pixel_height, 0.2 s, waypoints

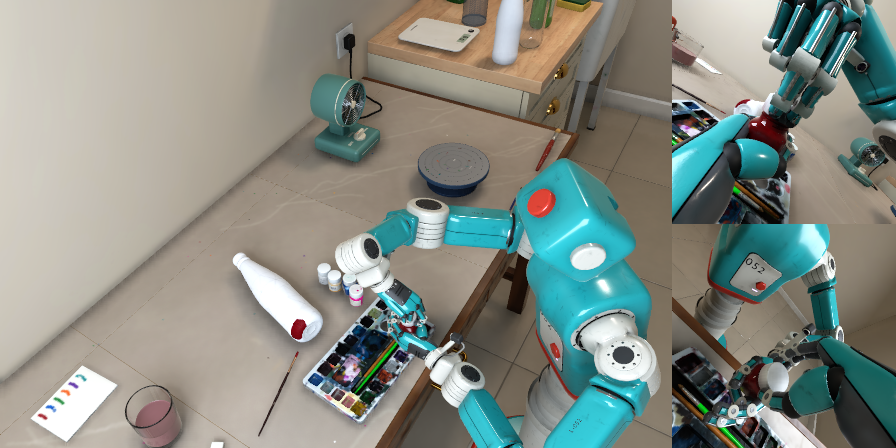R 74 831 631, 9 99 5, 83 -5 -56, 25, tips 10 12 82, 16 46 83, 4 48 83, -7 28 38, -14 27 35. L 77 866 665, -1 -8 100, 100 7 2, 0, tips 16 -39 72, 13 -58 82, 3 -27 63, -9 -63 80, -18 -63 71. Camera 966, -5 69 73, 100 7 0

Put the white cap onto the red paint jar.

R409317130500504501485t500506499i499495499m500497500r501499501l500499501 L408312099500500500500t502476474i500505500m498508490r500500500l500499499
